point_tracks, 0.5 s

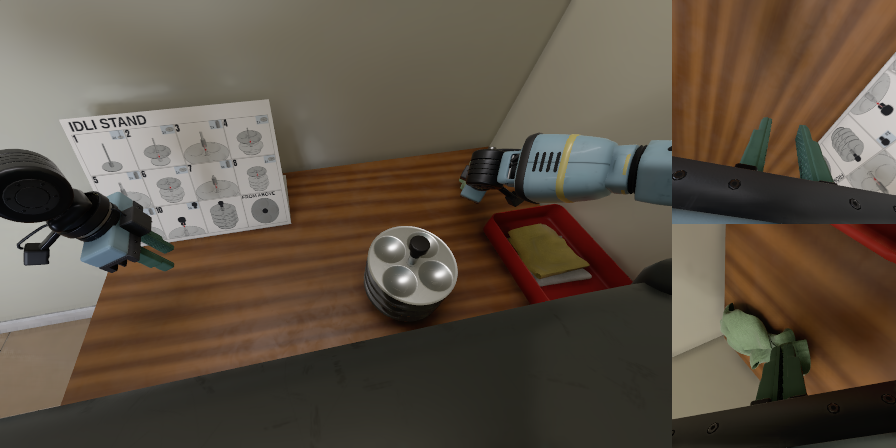R 393 -109 732, 39 1 92, -44 88 18, 2. L -314 59 482, 24 50 83, -35 -76 55, 29. Base. Camera 566, 0 -60 -80
0: (481.2, 176.4, 0.622)
1: (478.2, 180.3, 0.730)
2: (474.0, 187.4, 0.734)
10: (99.3, 222.1, 0.382)
11: (163.8, 244.2, 0.496)
12: (163.6, 266.2, 0.469)
base: (0.000, 0.000, 0.000)

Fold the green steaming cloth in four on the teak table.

0: (482.9, 172.5, 0.616)
1: (479.9, 176.8, 0.724)
2: (475.3, 184.6, 0.728)
10: (99.3, 222.1, 0.382)
11: (163.8, 244.3, 0.496)
12: (163.6, 266.2, 0.469)
